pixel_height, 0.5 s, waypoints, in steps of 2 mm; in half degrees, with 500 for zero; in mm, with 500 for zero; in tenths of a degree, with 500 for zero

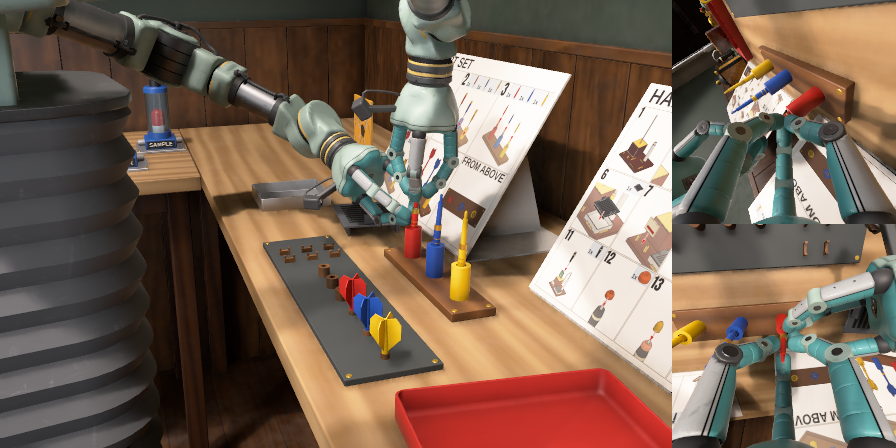R 112 268 934, -6 99 8, 28 -6 96, 12, tips 0 -14 147, 12 7 146, -12 6 146. L 98 310 952, 57 38 -73, -23 93 30, 0, tips 0 8 146, 7 -3 147, -7 -3 146. Base. Camera 1164, 0 32 95, 100 1 0

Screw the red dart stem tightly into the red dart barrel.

R417187448506398491501t500500500i500501501m500500500 L405212427500501500501t500495499i495502498m504501498 B500500500
